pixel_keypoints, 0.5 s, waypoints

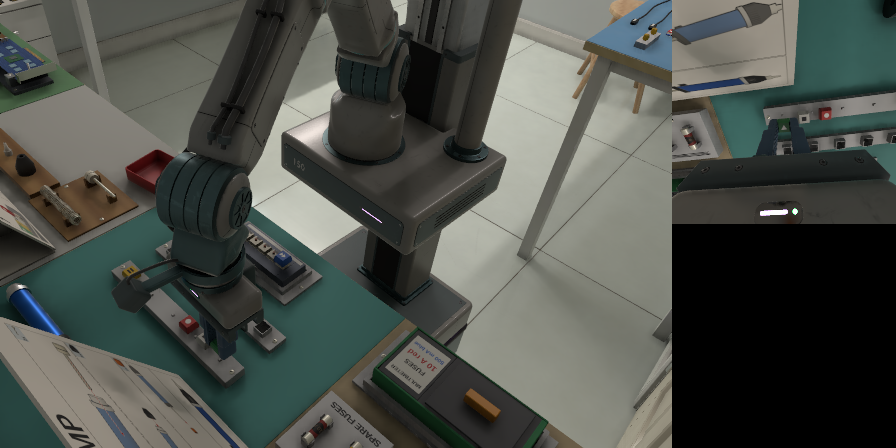R -138 139 667, -7 74 67, -70 -52 49, 17. Camera 610, 7 -74 -67

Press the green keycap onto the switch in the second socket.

R411470582412587572415564573
